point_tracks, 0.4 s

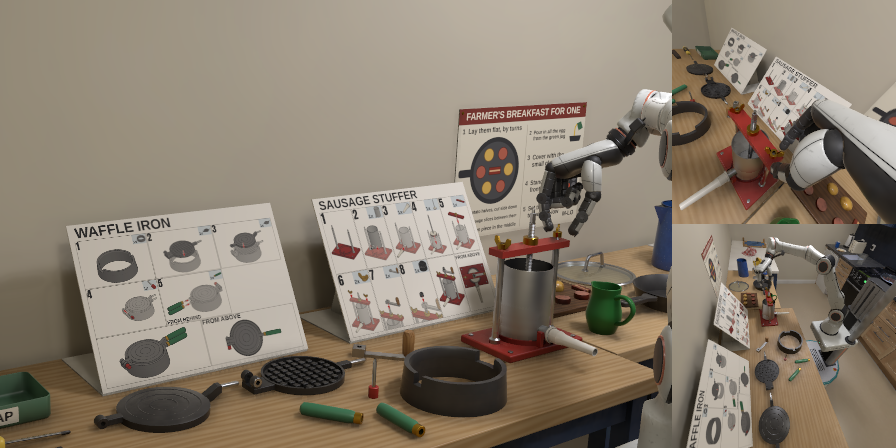R 460 1 1983, -20 98 -6, -91 -17 38, 14, tips 21 42 177, 22 92 178, 9 63 97, -14 59 87, -31 57 79. Base. Camera 691, 4 -97 -24
0: (572.3, 165.9, 1.989)
1: (569.4, 224.8, 1.976)
2: (552.7, 222.0, 1.989)
3: (0.021, 0.042, 0.177)
4: (0.022, 0.092, 0.178)
5: (0.009, 0.063, 0.097)
6: (-0.014, 0.059, 0.087)
7: (-0.031, 0.057, 0.079)
base: (0.000, 0.000, 0.000)

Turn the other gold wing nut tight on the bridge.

0: (571.7, 165.3, 1.965)
1: (575.1, 225.7, 1.969)
2: (552.2, 222.4, 1.987)
3: (0.021, 0.034, 0.177)
4: (0.021, 0.100, 0.178)
5: (0.009, 0.063, 0.101)
6: (-0.014, 0.059, 0.092)
7: (-0.031, 0.057, 0.082)
